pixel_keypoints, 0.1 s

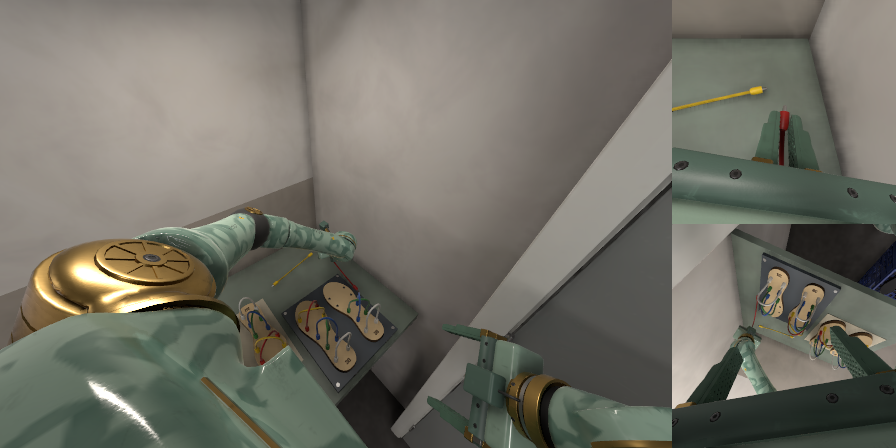R 175 226 358, -31 23 92, -37 86 -34, 100. L -38 100 870, -28 15 95, 92 -24 31, 11. Base. Head 46 39. Camera 707, 0 -78 -63

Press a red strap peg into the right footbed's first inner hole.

R689766501 L490510472485525468481526471 B500500500
